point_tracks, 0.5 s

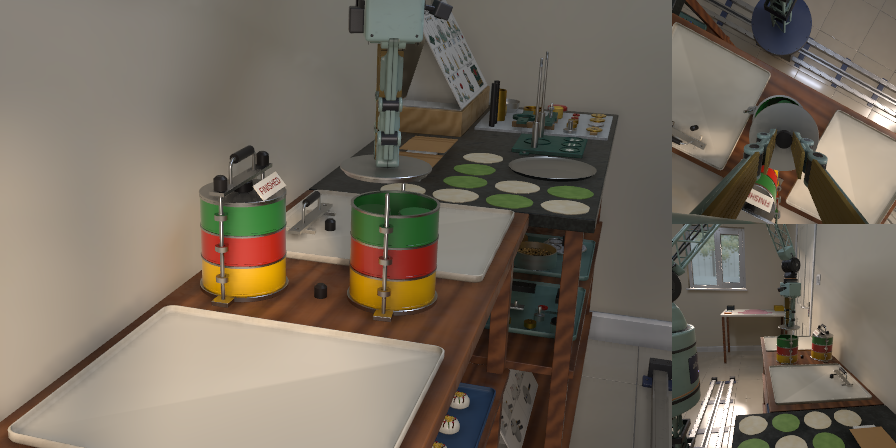R 76 -114 1382, -2 95 32, 3 32 -95, 30. Camera 573, 2 -95 -31
0: (388.6, 66.1, 1.344)
1: (384.4, 142.6, 1.406)
2: (386.9, 150.6, 1.359)

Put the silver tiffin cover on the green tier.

0: (398.5, 87.0, 1.368)
1: (394.1, 162.2, 1.425)
2: (396.4, 169.1, 1.387)
